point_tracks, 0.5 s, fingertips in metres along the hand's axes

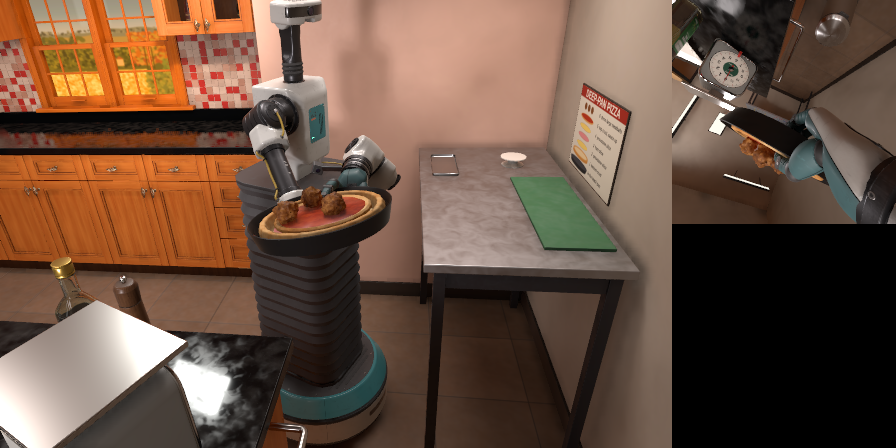R -19 -40 868, -37 4 -93, 8 100 1, 29, tips 16 36 121, 21 79 125, 4 80 125, -12 79 121, -27 74 109. Base. Camera 740, -5 -89 -46
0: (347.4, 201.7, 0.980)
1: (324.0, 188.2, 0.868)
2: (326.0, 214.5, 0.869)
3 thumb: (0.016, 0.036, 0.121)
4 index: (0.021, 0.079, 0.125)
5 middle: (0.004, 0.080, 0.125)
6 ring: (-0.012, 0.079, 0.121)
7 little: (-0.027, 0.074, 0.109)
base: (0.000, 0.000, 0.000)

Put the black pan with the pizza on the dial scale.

0: (347.1, 201.7, 0.978)
1: (323.9, 190.7, 0.867)
2: (325.2, 208.9, 0.867)
3 thumb: (0.017, 0.044, 0.119)
4 index: (0.020, 0.057, 0.120)
5 middle: (0.004, 0.065, 0.121)
6 ring: (-0.012, 0.075, 0.121)
7 little: (-0.026, 0.071, 0.109)
base: (0.008, -0.008, -0.030)
